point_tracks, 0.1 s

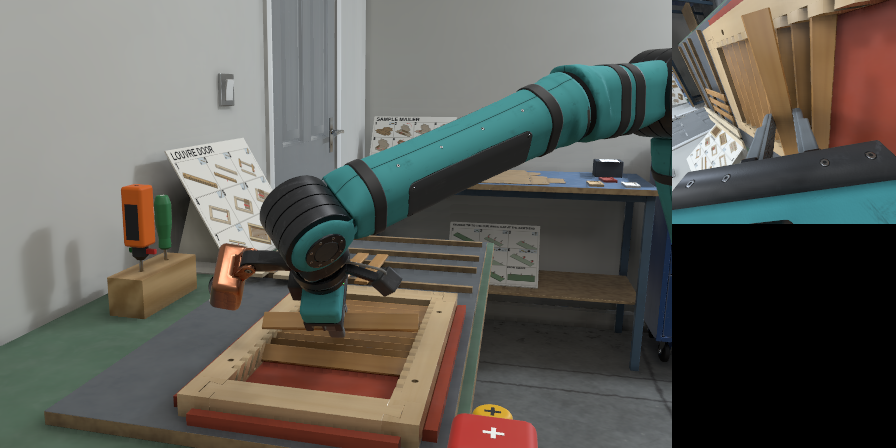R 2 130 889, 15 58 80, -9 81 -57, 25. Camera 387, 0 -98 -20
0: (321.9, 272.0, 0.793)
1: (338.2, 303.3, 0.902)
2: (335.3, 332.6, 0.876)

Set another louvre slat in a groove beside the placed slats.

0: (314.2, 291.1, 0.775)
1: (334.1, 326.8, 0.877)
2: (331.9, 340.5, 0.866)
